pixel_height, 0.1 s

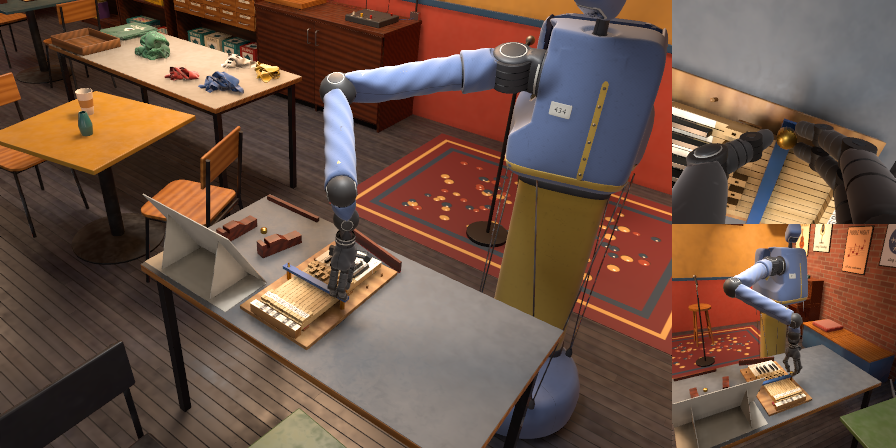R 51 1197 1451, 0 100 0, -39 0 -92, 27, tips 0 -25 176, 15 24 178, -15 24 178. Base. Camera 1293, 1 55 84, 100 -2 0

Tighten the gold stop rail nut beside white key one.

R342288096500453500499t500501500i500500500m500500500 B500500500
